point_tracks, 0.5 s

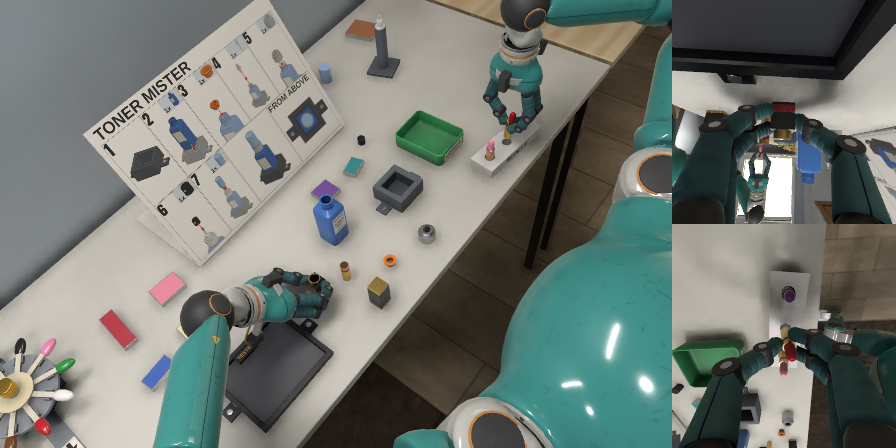R 314 -190 1057, 13 58 81, 76 47 -46, 4, tips 0 -9 145, 12 12 146, -12 13 146. L -40 104 977, 57 -9 82, -75 -47 47, 18, tips 0 17 145, 12 -19 146, -12 -18 146. Base. Camera 1665, -14 -58 -81
0: (515.3, 66.2, 0.960)
1: (501.7, 116.0, 1.063)
2: (513.7, 121.2, 1.051)
3: (0.000, -0.009, 0.145)
4: (0.012, 0.012, 0.146)
5: (-0.012, 0.013, 0.146)
10: (263.4, 299.1, 0.879)
11: (303.2, 279.0, 0.986)
12: (319.8, 290.8, 0.968)
13: (0.000, 0.017, 0.145)
14: (0.012, -0.019, 0.146)
15: (-0.012, -0.018, 0.146)
base: (0.000, 0.000, 0.000)

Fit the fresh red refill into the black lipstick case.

0: (516.0, 60.8, 0.951)
1: (503.2, 112.1, 1.053)
2: (513.1, 116.2, 1.044)
3: (0.000, -0.003, 0.143)
4: (0.012, 0.008, 0.144)
5: (-0.012, 0.007, 0.144)
10: (263.4, 299.1, 0.880)
11: (306.3, 281.3, 0.983)
12: (316.6, 288.6, 0.972)
13: (0.000, -0.015, 0.128)
14: (0.012, 0.009, 0.132)
15: (-0.012, 0.008, 0.133)
